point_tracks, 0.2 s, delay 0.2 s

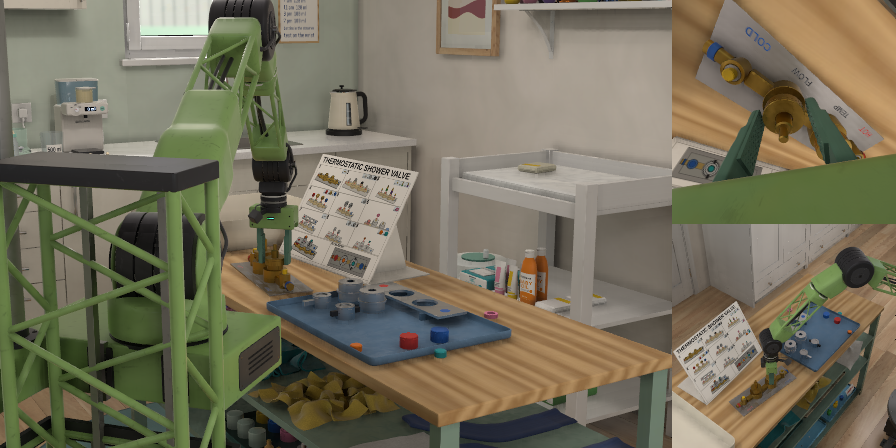R -149 93 2415, 0 98 20, -97 -5 26, 54. Base. Camera 628, 0 -98 -20
0: (272.9, 212.7, 2.391)
1: (288.3, 261.9, 2.406)
2: (259.3, 260.1, 2.425)
base: (0.000, 0.000, 0.000)

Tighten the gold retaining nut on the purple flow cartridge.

0: (272.9, 212.7, 2.391)
1: (284.9, 261.7, 2.408)
2: (262.6, 260.3, 2.423)
